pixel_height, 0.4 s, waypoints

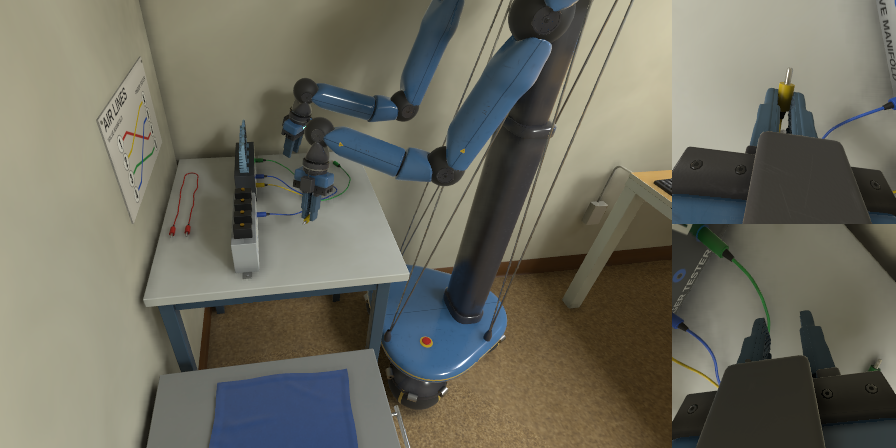R -129 666 1242, -24 96 13, 49 1 87, 33. L -48 668 890, -10 97 -23, -90 0 43, 13. Base. Camera 745, 2 62 79, 100 -3 0

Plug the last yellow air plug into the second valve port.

R311152075502558501500 L294222075499560500487 B500500500
